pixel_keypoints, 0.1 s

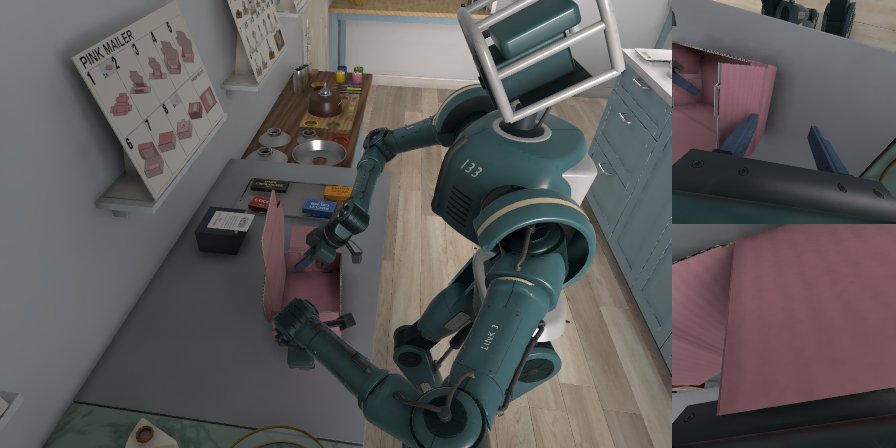R -95 108 1217, -66 58 48, -3 62 -78, 2. L -60 250 941, 2 44 90, -1 90 -44, 70. Base. Camera 869, 0 -78 -62

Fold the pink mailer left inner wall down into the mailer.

R493523502464558500463563505 L466636511469691510471622511 B500500500
